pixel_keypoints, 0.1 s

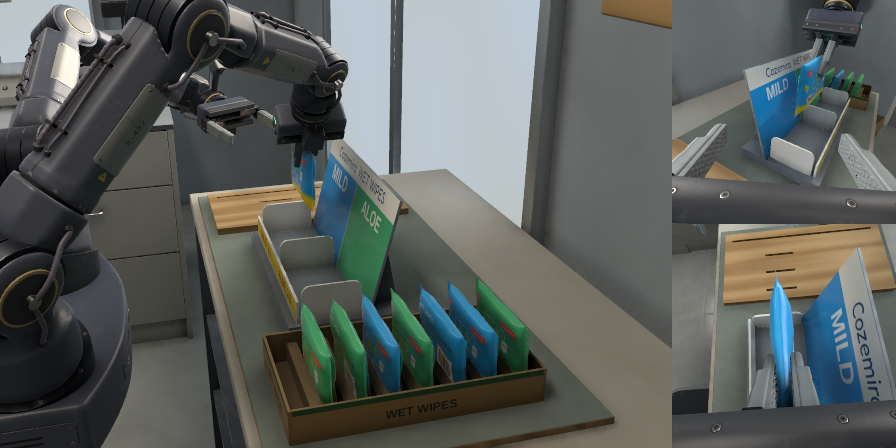R -56 -113 1318, -14 54 83, 97 -11 23, 12. L -163 -182 1516, 67 45 -60, -74 27 -62, 110. Base. Camera 611, -2 -92 -38

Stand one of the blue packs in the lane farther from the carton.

R473329510459397510474396509 L383329500 B500500500
